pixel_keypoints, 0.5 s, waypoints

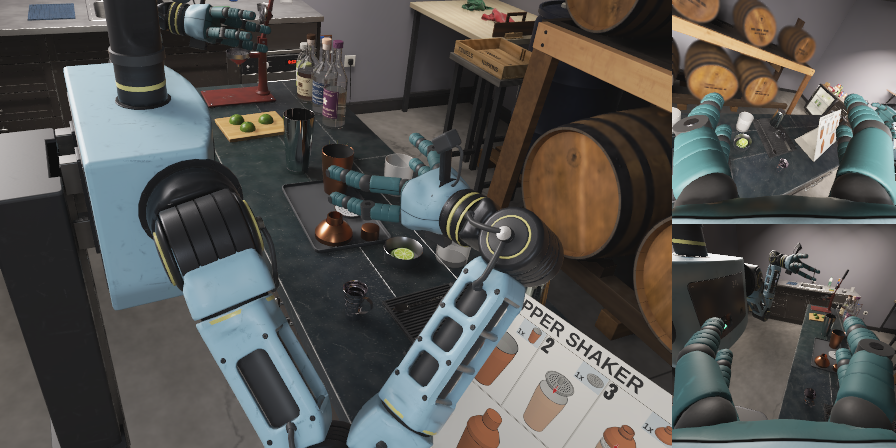R 55 -69 721, -59 -42 69, 81 -37 46, 112, tips 19 -66 131, 19 66 131, -19 66 131, -19 -66 131. L -154 -367 1095, 98 20 -7, -10 13 -99, 112, tips 19 66 131, 19 -66 131, -19 -66 131, -19 66 131. Base. Camera 812, 6 -83 -55

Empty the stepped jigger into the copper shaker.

R609474499500444499579393500 L359198500410203500426224500 B437424416
